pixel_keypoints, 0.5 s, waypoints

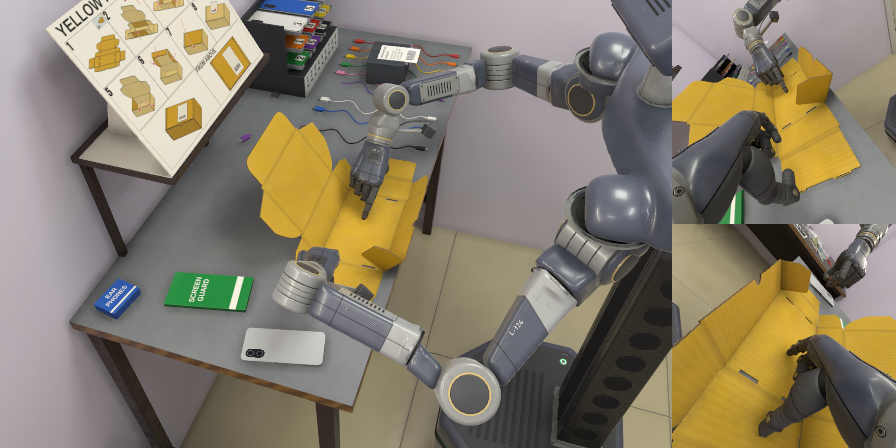R 84 -60 1424, -9 67 74, -31 69 -66, 72, tips 15 -13 123, 15 105 124, 6 43 74, -10 40 67, -21 39 60. L -17 123 1186, 2 55 84, -21 82 -53, 25, tips 16 -19 107, 16 -75 107, 6 -43 74, -10 -40 66, -22 -39 59. Base. Camera 1005, -2 -69 -73

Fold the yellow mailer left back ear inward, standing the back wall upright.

R541412507538451503530483511t503516504i503486503m500500500r500500500l501499500 L444556532449619524452594524t500500500i500500500m500500500r500500500l500500500 B500500500
